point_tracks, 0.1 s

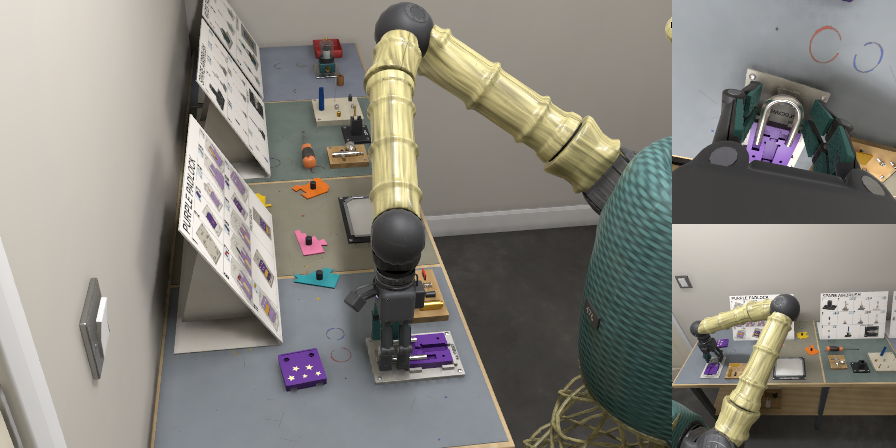R 93 210 1288, -1 83 56, -12 -56 82, 64. Base. Camera 930, -1 -83 -56
0: (392.7, 291.0, 1.220)
1: (393.6, 362.4, 1.253)
2: (384.7, 328.5, 1.322)
base: (0.000, 0.000, 0.000)

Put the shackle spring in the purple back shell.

0: (392.8, 288.9, 1.217)
1: (393.7, 360.5, 1.250)
2: (384.7, 326.7, 1.319)
